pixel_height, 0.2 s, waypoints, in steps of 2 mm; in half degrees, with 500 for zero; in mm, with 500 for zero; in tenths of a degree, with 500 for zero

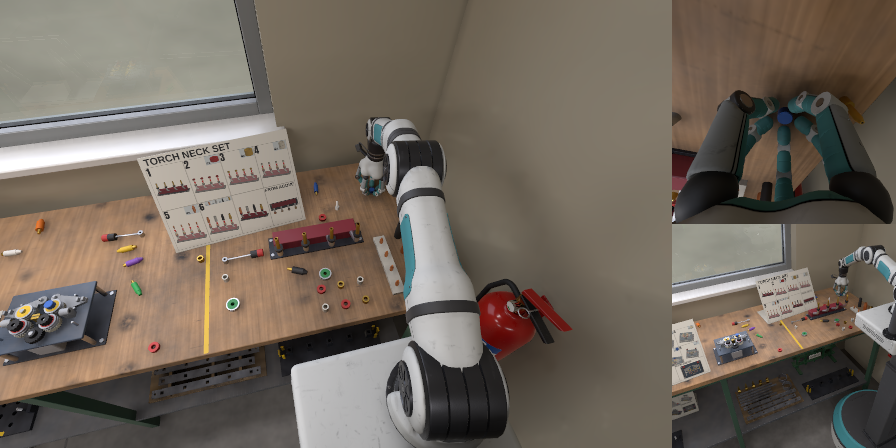R 130 835 794, 0 100 0, 92 0 -39, 29, tips 0 -23 147, 21 -7 146, 13 18 147, -13 18 147, -21 -7 146. Base. Camera 1702, 0 80 60, 100 0 0

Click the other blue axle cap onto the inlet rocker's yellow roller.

R371188433501499500498t500502500i499501500m499498500r501499500l501501500 B500500500
